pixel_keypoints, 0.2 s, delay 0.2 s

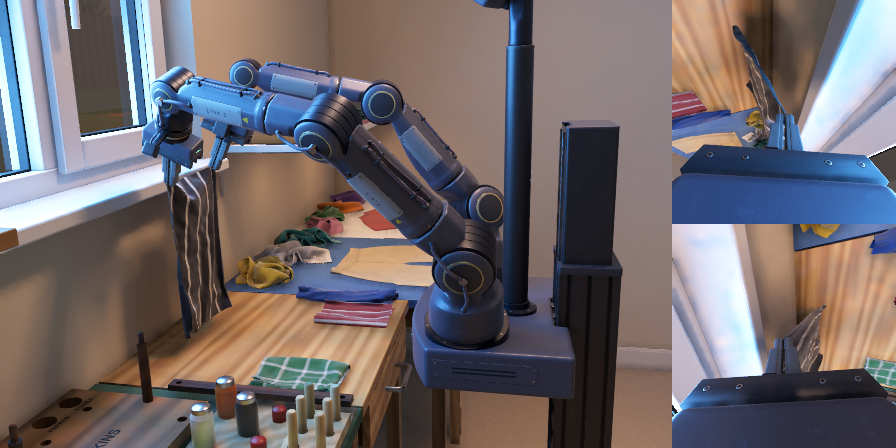R -285 -142 1563, -37 88 31, 90 43 -13, 2. L -339 -94 1362, -21 67 72, -89 -43 13, 2. Base. Camera 1353, -4 -97 -23

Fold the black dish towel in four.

R396339500374405500384413500 L338364501330426501341435500 B500500500
